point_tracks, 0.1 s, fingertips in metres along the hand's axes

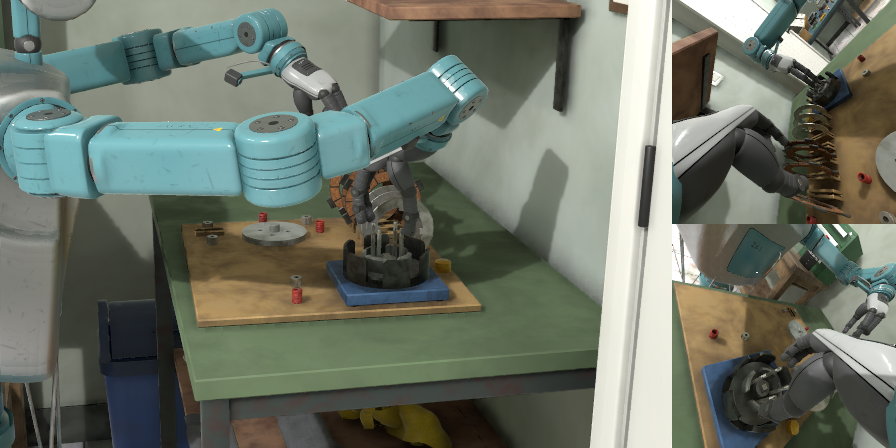R 70 -5 1559, 1 95 30, -69 -21 70, 70, tips 15 4 124, 21 89 125, 4 89 125. L -2 -137 1796, 35 90 24, -61 2 79, 38, tips 15 -7 124, 15 -75 126, 7 -44 74. Base. Camera 561, 1 -96 -29
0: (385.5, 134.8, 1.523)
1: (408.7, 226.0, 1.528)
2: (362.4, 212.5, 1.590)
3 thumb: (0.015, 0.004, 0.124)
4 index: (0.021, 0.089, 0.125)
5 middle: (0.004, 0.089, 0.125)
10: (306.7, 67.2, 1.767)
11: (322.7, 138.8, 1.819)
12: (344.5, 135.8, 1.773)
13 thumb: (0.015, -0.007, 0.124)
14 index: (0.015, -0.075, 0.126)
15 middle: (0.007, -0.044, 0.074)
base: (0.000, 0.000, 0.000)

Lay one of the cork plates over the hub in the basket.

0: (388.4, 122.7, 1.512)
1: (407.7, 215.7, 1.515)
2: (368.0, 199.7, 1.585)
10: (298.7, 72.3, 1.775)
11: (323.1, 140.6, 1.824)
12: (335.9, 139.6, 1.789)
13 thumb: (0.015, -0.019, 0.124)
14 index: (0.015, -0.062, 0.126)
